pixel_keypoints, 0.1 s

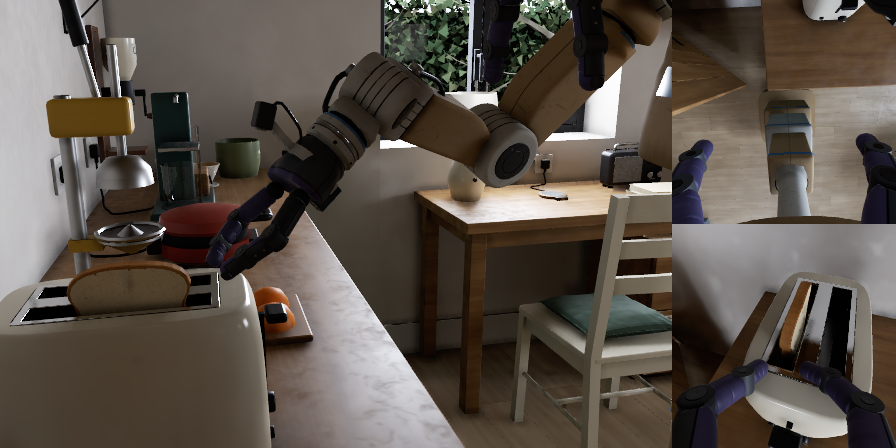R -108 34 609, -66 73 -20, -47 -18 86, 28, tips 0 -23 146, 0 22 146. L 156 -121 486, 2 97 25, -20 -24 95, 126, tips 0 75 146, 0 -74 147. Camera 412, -2 -97 -25

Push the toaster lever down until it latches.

R506443529441579517417559518t500500500i500499500 L707087501656266501752268501
